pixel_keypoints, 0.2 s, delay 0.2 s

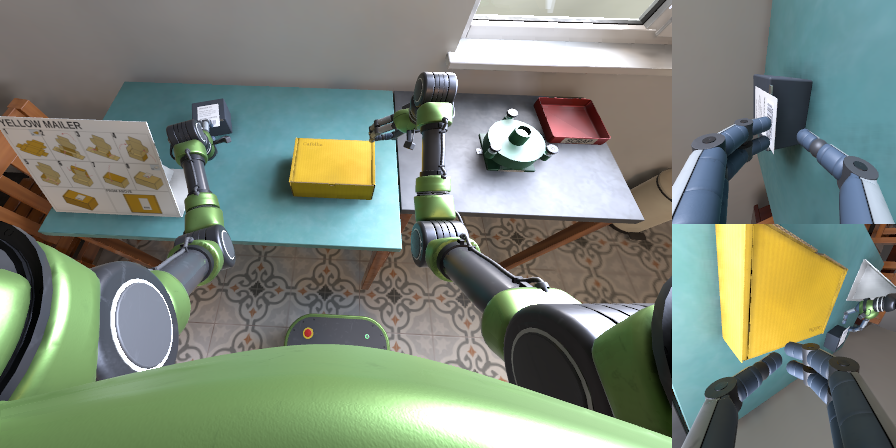R 120 -266 803, -69 13 72, -73 -6 -68, 3, tips 0 -11 146, 12 9 146, -12 9 147. L -443 -320 929, -21 -61 76, 9 76 64, 28, tips 0 23 146, 12 -22 147, -12 -22 146. Base. Camera 1560, 0 -43 -90

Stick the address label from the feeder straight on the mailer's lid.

R573344500542371504535366496t500500500i500501500m500500500 L367371516376360510371345518t500499500i500501500m500501500
